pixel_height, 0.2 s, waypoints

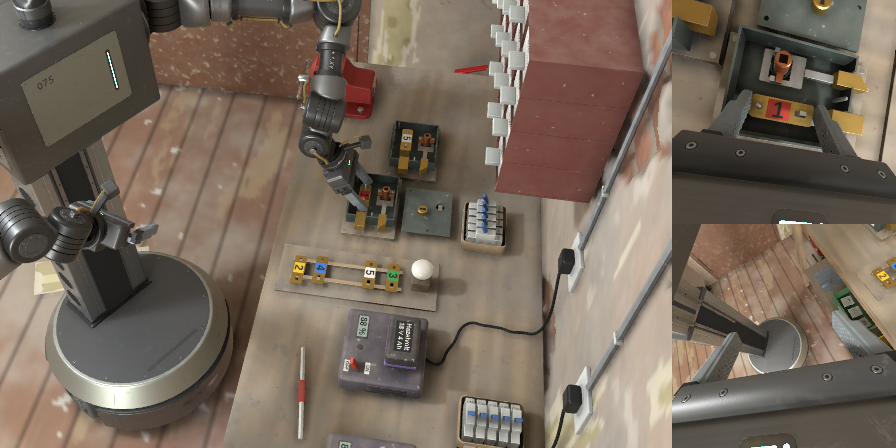R -391 1148 928, 23 66 72, 91 10 -39, 110. L 85 1397 1210, 56 83 -8, -15 0 -99, 75. Base. Camera 1431, 1 78 62, 100 -1 0

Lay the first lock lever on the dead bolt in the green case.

R124217283 L364192035500500500515 B500500500
